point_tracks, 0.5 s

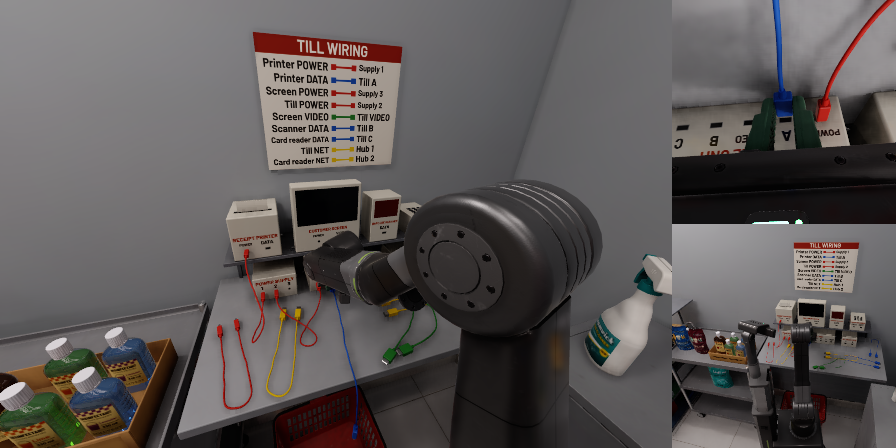R -13 194 704, -14 60 79, -96 11 -25, 16. Base. Head 60 24. Camera 1426, 0 -91 -41
0: (336.6, 268.2, 0.609)
1: (336.5, 283.9, 0.708)
2: (325.5, 285.9, 0.699)
base: (0.000, 0.000, 0.000)
head: (1.041, 0.419)

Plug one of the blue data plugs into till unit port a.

0: (335.1, 264.5, 0.625)
1: (332.9, 280.7, 0.722)
2: (326.8, 281.8, 0.717)
head: (1.038, 0.420)
